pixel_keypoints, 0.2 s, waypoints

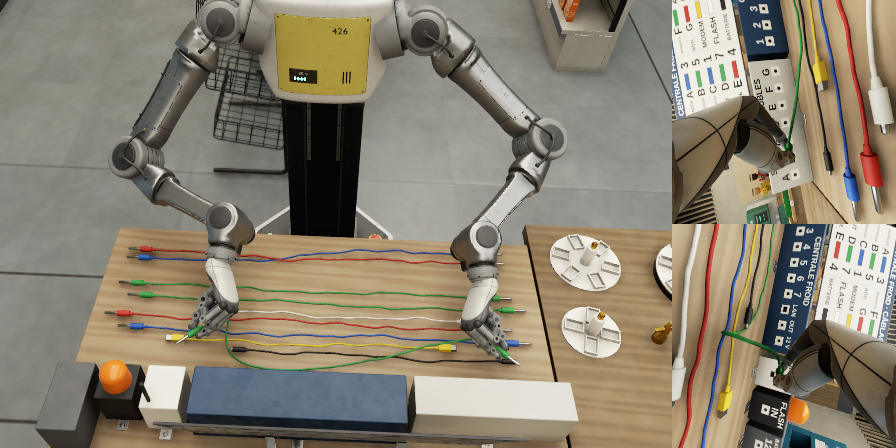R -290 220 1326, -65 76 7, 64 60 -48, 0, tips 17 39 134, 17 62 136, 7 48 68, -11 47 60. L 344 263 1328, 58 81 6, 70 -53 48, 1, tips 16 -38 135, 17 -61 136, 7 -48 68, -11 -47 60. Base. Camera 1246, 3 -65 -76

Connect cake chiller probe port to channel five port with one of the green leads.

R417583504383652497389658501t504528488i505473487m500500500r500499500 L640603503670676496665681499t504471487i505530486m500500500r500501500 B500500500
